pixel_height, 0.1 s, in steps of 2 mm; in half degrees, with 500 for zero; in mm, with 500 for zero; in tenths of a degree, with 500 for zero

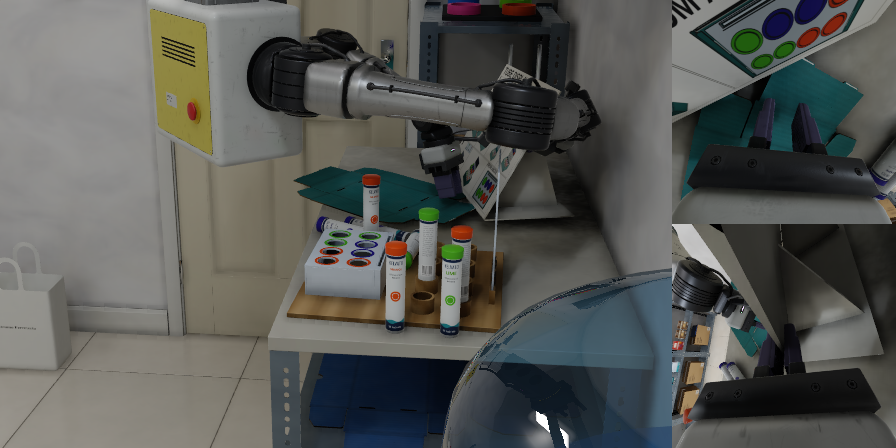R 392 484 1850, -32 50 80, 90 42 9, 6. L 247 620 1946, 23 96 -18, -50 -4 -86, 25. Base. Camera 1528, 0 34 94, 100 0 0

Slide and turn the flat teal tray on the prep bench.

R522139521500498496497 L445188453498518499496 B500500500
